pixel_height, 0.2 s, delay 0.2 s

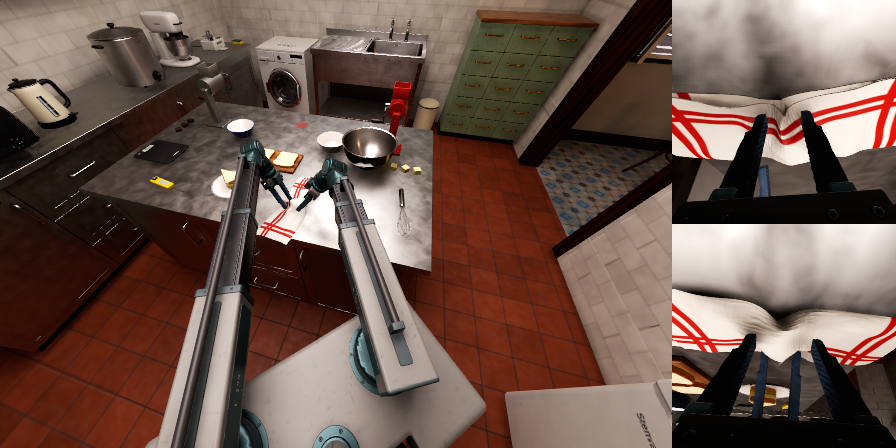R -134 652 633, -54 82 18, -32 -1 -95, 62. L -204 675 657, 37 92 -15, 36 0 93, 38. Camera 696, 0 78 62, 100 0 0

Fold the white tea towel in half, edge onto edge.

R302202043 L286202017502500505500
